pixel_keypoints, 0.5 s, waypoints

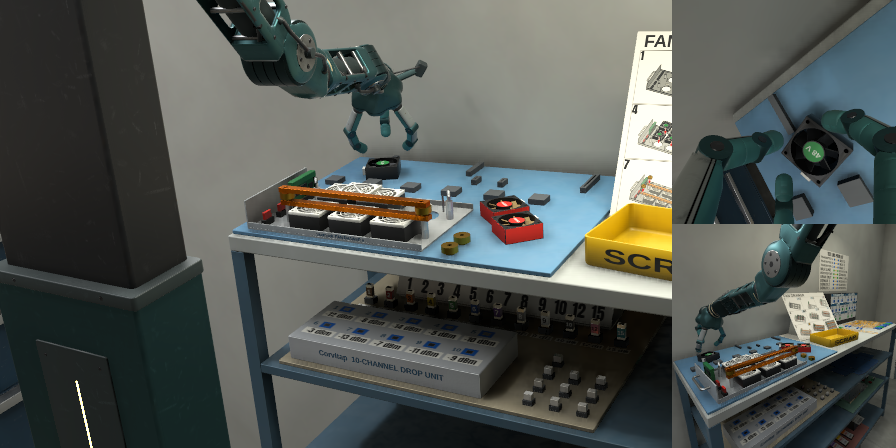R 93 -166 1814, 18 63 76, -9 78 -62, 53, tips 0 -10 150, 41 24 152, -41 24 152. Base. Camera 1444, -11 -93 -35

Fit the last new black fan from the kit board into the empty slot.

R537305502546352503544397501t500496503i500501500m500501500 B500500500
